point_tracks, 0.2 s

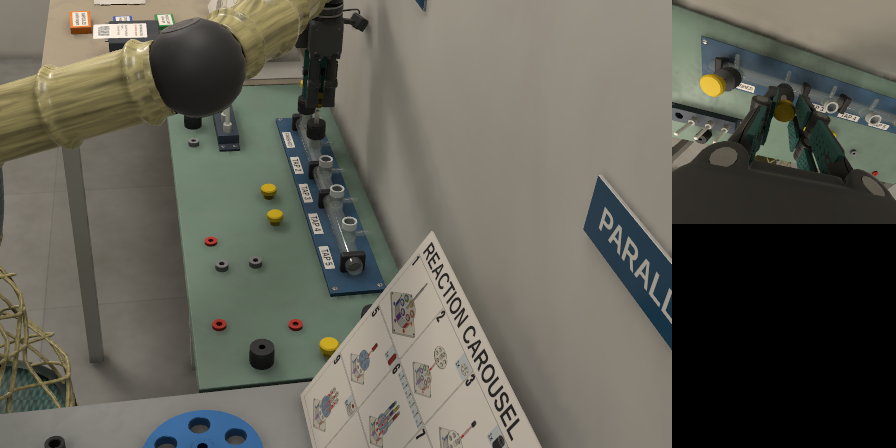R -31 -234 1581, -7 81 58, 20 58 -79, 24. Camera 881, 7 -81 -58
0: (321.9, 28.9, 1.511)
1: (315.2, 86.3, 1.598)
2: (319.9, 97.7, 1.564)

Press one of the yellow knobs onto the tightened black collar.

0: (321.2, 31.6, 1.515)
1: (315.8, 91.7, 1.592)
2: (317.9, 97.1, 1.576)
